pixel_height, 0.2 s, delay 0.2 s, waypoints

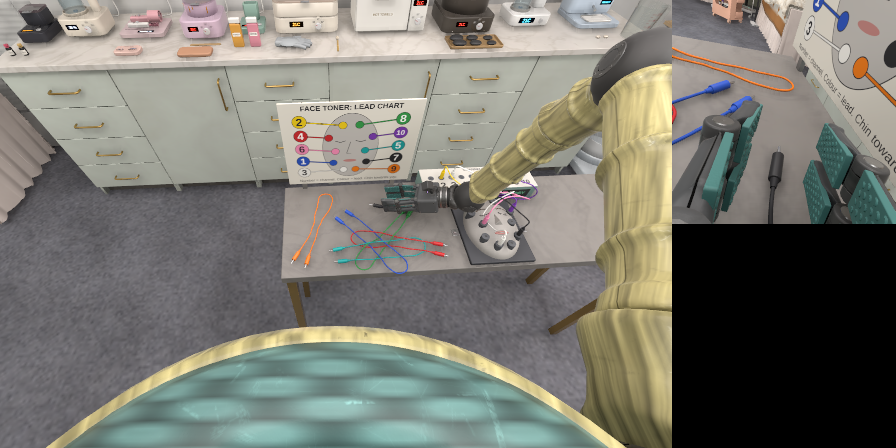R 167 750 659, -91 33 26, 28 0 96, 44. Base. Camera 808, 0 80 60, 100 0 0

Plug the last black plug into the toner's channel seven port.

R384199044500500500482 B500500500
